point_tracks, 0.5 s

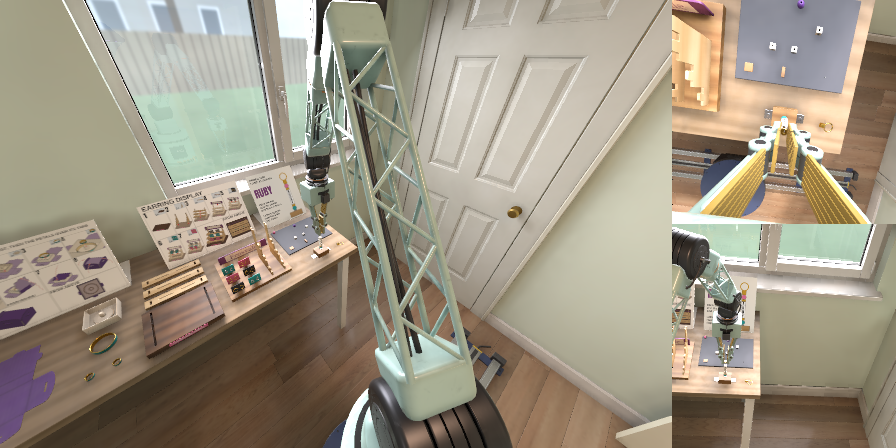R -74 24 1030, 0 80 60, 78 -38 50, 10. Base. Camera 790, 0 -80 -60
0: (317.8, 206.1, 0.958)
1: (316.2, 229.5, 1.022)
2: (321.6, 227.0, 1.037)
base: (0.000, 0.000, 0.000)

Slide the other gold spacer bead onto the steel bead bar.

0: (317.8, 210.3, 0.970)
1: (317.3, 232.7, 1.038)
2: (320.8, 230.9, 1.048)
